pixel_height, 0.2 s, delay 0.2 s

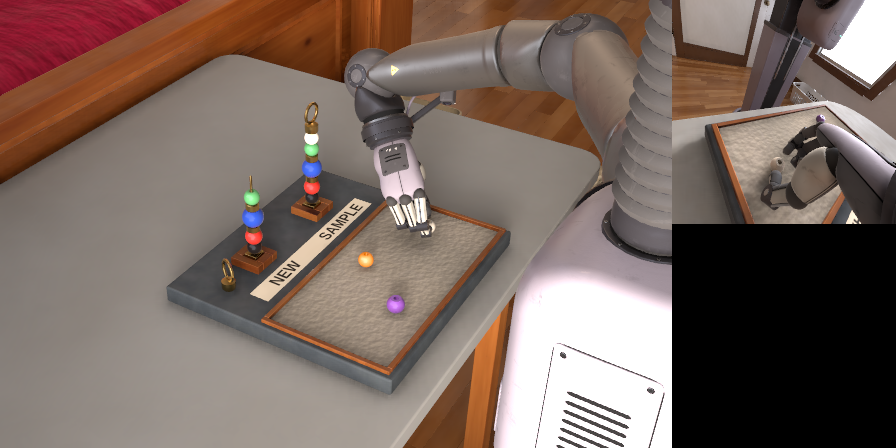R 122 683 992, 37 93 -2, -5 0 -100, 15, tips 14 20 90, 14 59 91, 5 37 62, -8 34 55. Base. Camera 713, 0 57 82, 100 -1 0

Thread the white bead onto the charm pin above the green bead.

R428231021500500500493t500503500i501492500m500500499r500500499
